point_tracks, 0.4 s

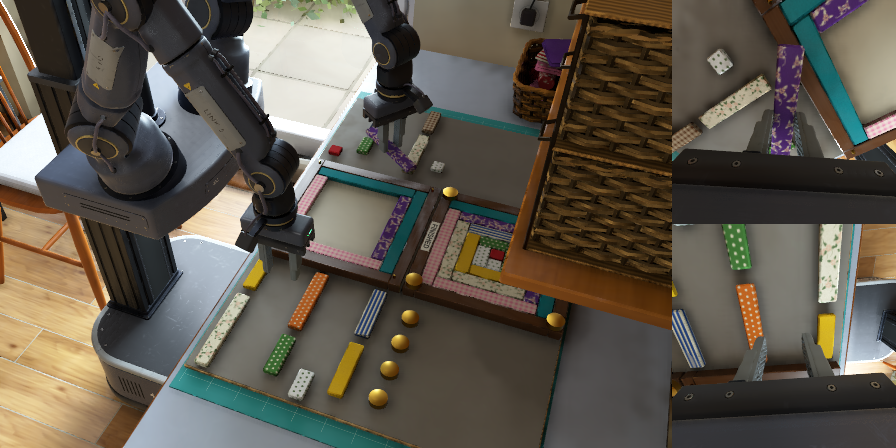R -93 75 1189, 1 71 70, -93 -25 27, 40. L 112 -167 1430, 1 71 70, -86 36 -35, 24. Camera 1716, -1 -71 -70
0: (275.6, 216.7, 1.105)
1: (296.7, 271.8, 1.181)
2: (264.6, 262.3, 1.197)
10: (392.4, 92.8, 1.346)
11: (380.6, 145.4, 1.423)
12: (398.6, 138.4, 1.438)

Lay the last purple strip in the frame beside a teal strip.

0: (224.0, 242.9, 1.064)
1: (249.0, 298.4, 1.140)
2: (216.4, 288.1, 1.157)
10: (361.6, 106.6, 1.315)
11: (357.4, 158.6, 1.394)
12: (363.9, 153.7, 1.405)
